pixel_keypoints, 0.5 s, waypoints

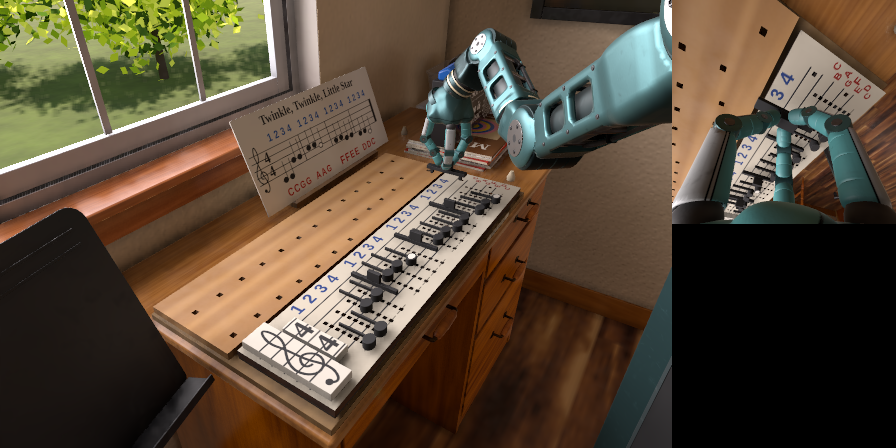R 234 -135 1014, 4 85 53, 80 29 -52, 12, tips 0 -14 150, 13 7 150, -12 7 150. Base. Camera 528, -3 -85 -53

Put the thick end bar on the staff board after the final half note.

R645328525634406521643409527t500510495i485491491m516491490 B500500500
